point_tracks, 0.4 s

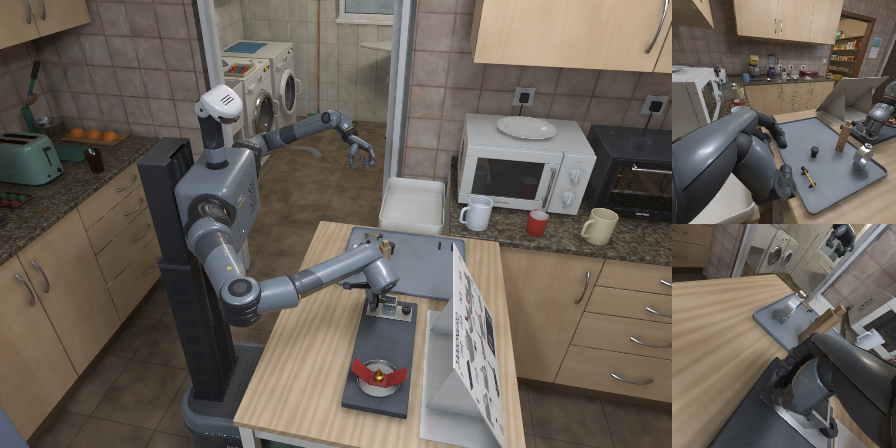R 108 234 1342, 0 83 56, 8 -56 83, 17, tips 17 31 123, 25 63 124, 6 66 124, -13 40 63. L 94 -202 1681, -9 99 -11, -95 -5 31, 12, tips 17 -26 108, 26 -66 109, 6 -44 74, -13 -40 66. Base. Camera 1005, 0 -83 -56
0: (373.4, 271.0, 1.275)
1: (371.4, 306.7, 1.327)
2: (371.6, 297.9, 1.358)
3: (0.017, 0.031, 0.123)
4: (0.025, 0.063, 0.124)
5: (0.006, 0.066, 0.124)
6: (-0.013, 0.040, 0.063)
10: (363.0, 136.8, 1.694)
11: (356.1, 168.2, 1.686)
12: (364.6, 168.3, 1.676)
13: (0.017, -0.026, 0.108)
14: (0.026, -0.066, 0.109)
15: (0.006, -0.044, 0.074)
16: (-0.013, -0.040, 0.066)
base: (0.000, 0.000, 0.000)

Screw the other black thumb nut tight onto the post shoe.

0: (374.1, 270.8, 1.276)
1: (368.2, 305.9, 1.330)
2: (375.9, 298.0, 1.357)
3: (0.018, 0.028, 0.123)
4: (0.025, 0.064, 0.124)
5: (0.006, 0.067, 0.124)
6: (-0.013, 0.040, 0.064)
10: (363.3, 137.0, 1.695)
11: (356.5, 168.4, 1.687)
12: (365.0, 168.5, 1.677)
14: (0.025, -0.066, 0.109)
15: (0.006, -0.044, 0.075)
